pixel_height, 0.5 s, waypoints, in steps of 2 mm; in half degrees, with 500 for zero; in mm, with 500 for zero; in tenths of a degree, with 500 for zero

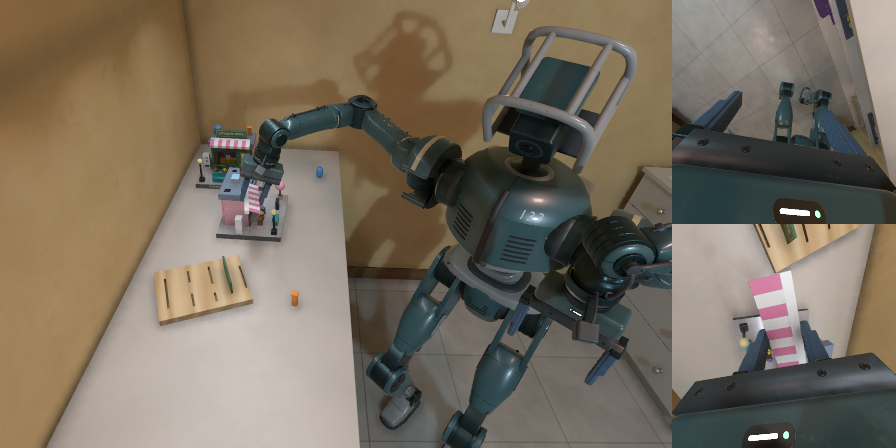R -190 673 987, -31 95 -7, -93 -31 -18, 44. L 371 514 391, 0 100 0, -73 0 68, 110. Base. Camera 1624, 5 60 80, 100 -7 0

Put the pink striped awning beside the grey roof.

R255171486500517501490
